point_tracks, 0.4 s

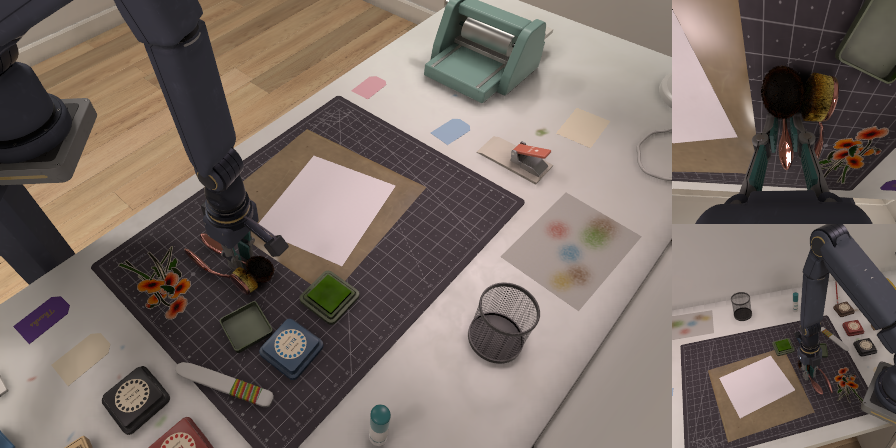R -163 57 865, -3 59 81, -56 66 -50, 16. Camera 728, -3 -62 -78
0: (229.7, 214.3, 0.768)
1: (246.5, 249.3, 0.874)
2: (232.7, 263.9, 0.856)

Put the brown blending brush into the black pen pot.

0: (230.0, 215.2, 0.769)
1: (245.3, 251.3, 0.874)
2: (234.4, 262.9, 0.859)
